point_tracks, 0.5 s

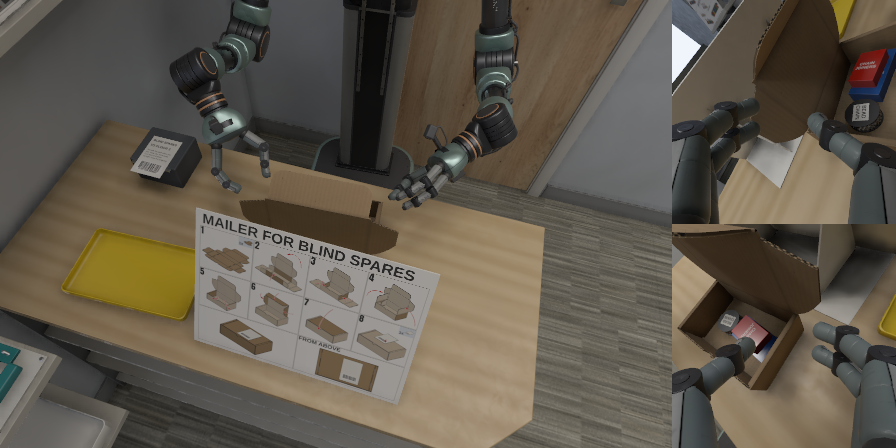R -179 -95 943, 43 88 21, -90 44 -1, 51, tips 0 -34 145, 12 33 147, -12 33 146. L 128 -54 889, -80 60 -5, -21 -20 96, 42, tips 0 30 146, 12 -29 147, -12 -29 147. Base. Camera 905, 1 -53 -84
0: (221.2, 123.9, 0.917)
1: (264.2, 169.8, 0.943)
2: (233.7, 184.7, 0.943)
3: (0.000, -0.034, 0.145)
4: (0.012, 0.033, 0.147)
5: (-0.012, 0.033, 0.146)
10: (448.4, 159.3, 0.894)
11: (394.8, 193.2, 0.918)
12: (405.8, 197.9, 0.859)
13: (0.000, 0.030, 0.146)
14: (0.012, -0.029, 0.147)
15: (-0.012, -0.029, 0.147)
base: (0.000, 0.000, 0.000)

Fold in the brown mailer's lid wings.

0: (214.6, 124.6, 0.906)
1: (259.9, 170.1, 0.930)
2: (227.1, 186.7, 0.925)
3: (0.000, -0.036, 0.145)
4: (0.012, 0.035, 0.147)
5: (-0.012, 0.035, 0.146)
10: (449.0, 159.5, 0.882)
11: (394.2, 193.0, 0.917)
12: (410.7, 208.5, 0.863)
13: (0.000, 0.033, 0.146)
14: (0.012, -0.031, 0.147)
15: (-0.012, -0.032, 0.147)
base: (0.000, 0.000, -0.001)
